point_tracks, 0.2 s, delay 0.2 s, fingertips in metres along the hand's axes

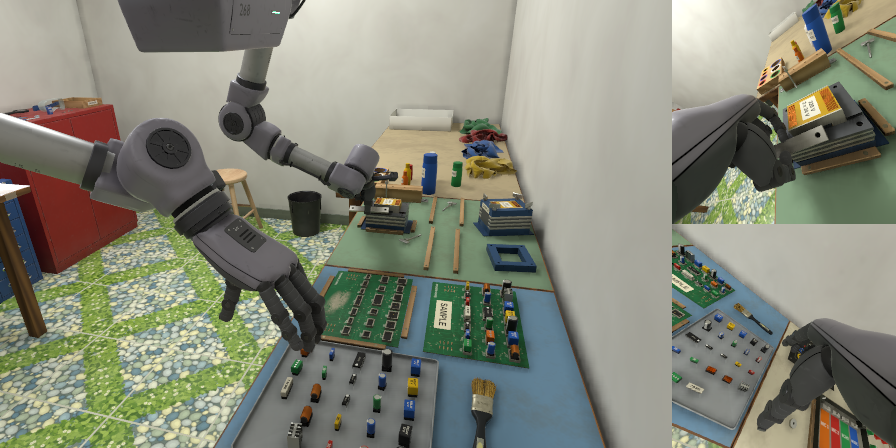R -79 116 532, 2 92 39, 96 9 -26, 96, tips 15 -12 123, 26 105 124, 5 106 125, -16 106 122, -40 102 103. L 92 -40 1283, 6 86 51, -2 51 -86, 5, tips 16 -31 109, 22 -57 109, 5 -45 62, -12 -43 56, -28 -40 51. Base. Camera 1316, -2 -92 -40
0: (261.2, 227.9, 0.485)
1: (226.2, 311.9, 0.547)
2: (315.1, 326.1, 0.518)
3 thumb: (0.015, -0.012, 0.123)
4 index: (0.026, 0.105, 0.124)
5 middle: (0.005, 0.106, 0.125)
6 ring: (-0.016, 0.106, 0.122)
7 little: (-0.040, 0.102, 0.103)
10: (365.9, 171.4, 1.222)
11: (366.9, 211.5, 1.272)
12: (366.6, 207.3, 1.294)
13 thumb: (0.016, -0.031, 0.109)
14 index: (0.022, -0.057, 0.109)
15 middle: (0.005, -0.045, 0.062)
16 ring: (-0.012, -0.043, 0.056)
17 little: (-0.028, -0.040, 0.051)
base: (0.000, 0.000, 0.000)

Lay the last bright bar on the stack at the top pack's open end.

0: (261.2, 227.8, 0.485)
1: (226.2, 311.8, 0.547)
2: (315.1, 326.0, 0.518)
10: (368.8, 167.8, 1.245)
11: (367.1, 209.5, 1.274)
12: (367.0, 207.5, 1.293)
13 thumb: (0.018, -0.042, 0.103)
14 index: (0.022, -0.052, 0.107)
